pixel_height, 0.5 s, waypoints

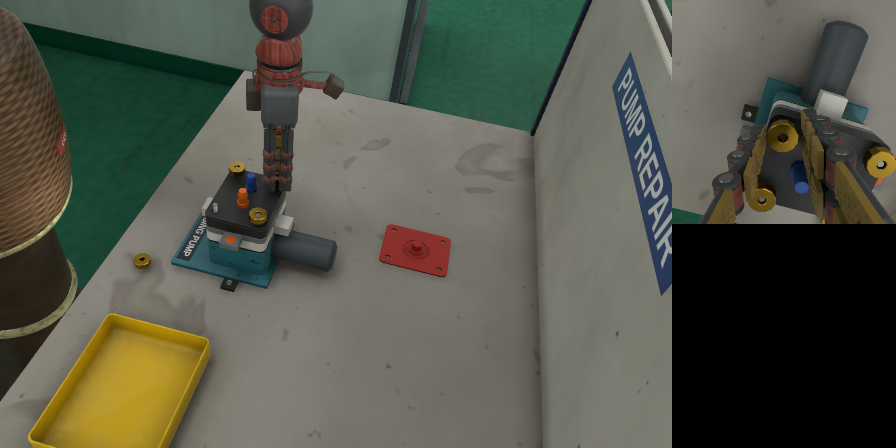R -41 587 697, 0 100 0, 10 0 -99, 31. Camera 737, 7 71 70, 100 -10 0

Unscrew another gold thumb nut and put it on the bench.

R276170150500505500483
